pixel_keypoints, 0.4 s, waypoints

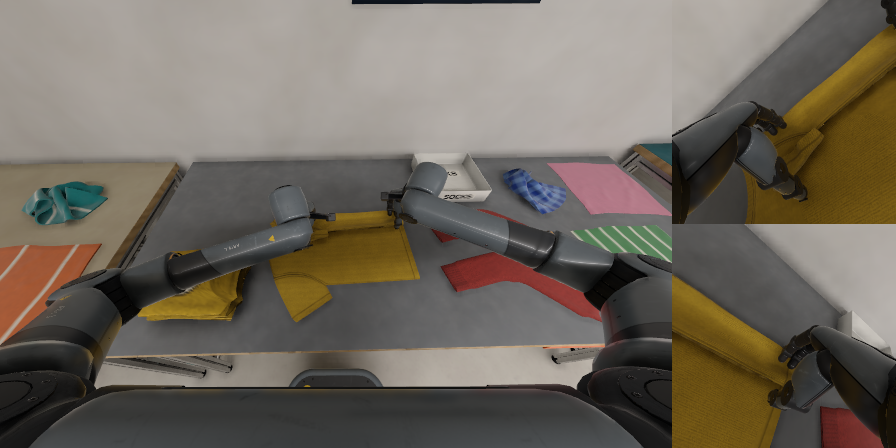R 186 -19 708, 0 75 66, -1 -66 75, 45, tips 17 16 124, 26 78 125, 6 78 125, -15 78 121. L -84 18 682, 0 69 72, 1 72 -69, 90, tips 17 7 123, 28 -99 125, 6 -100 125, -17 -100 121. Base. Head 0 52. Camera 1390, 0 -61 -79

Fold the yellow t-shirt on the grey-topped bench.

R572408400565474414560457410t500500500m500501500r500500500 L464429393467503407470465408t500500500i500500500m500500500r500500500 B500500500 E500500
